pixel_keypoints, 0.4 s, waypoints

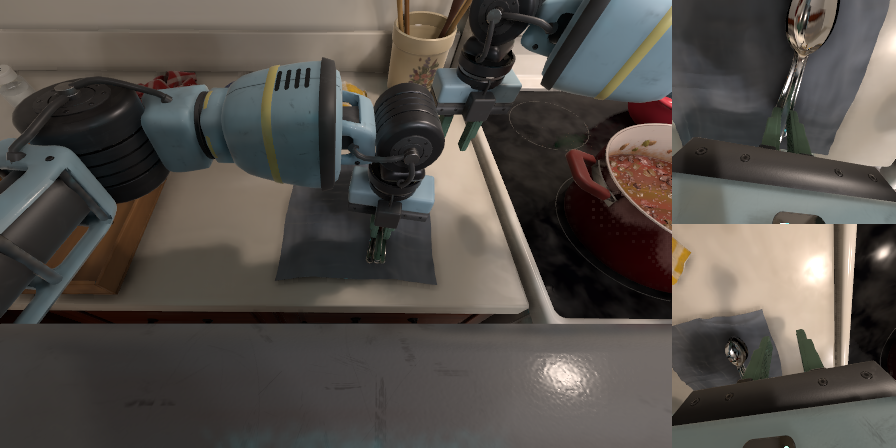R 203 -144 513, 0 54 84, 100 -1 0, 35. L 75 10 488, 0 54 84, 98 15 -9, 10. Base. Head 0 57. Camera 1360, 0 -54 -84

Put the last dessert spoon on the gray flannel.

R641279500 L555439502555510501531506503 B500500500
